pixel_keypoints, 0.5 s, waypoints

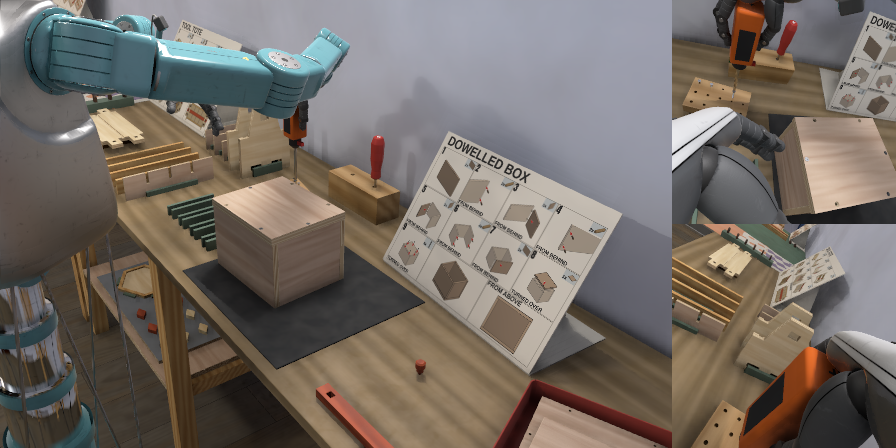R -98 -236 1513, -17 87 47, -35 -50 79, 34, tips 1 22 122, 21 68 124, 6 73 127. L -282 -212 1328, 27 85 -46, -65 -19 -74, 96, tips 16 13 123, 21 -104 125, 4 -106 126. Base. Camera 739, 1 -88 -48

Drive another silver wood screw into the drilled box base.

R464267500459349504454339496t511534490i500484494m499480493 L350275500337328502381353498t500500500i500498500m500500500 B500500500
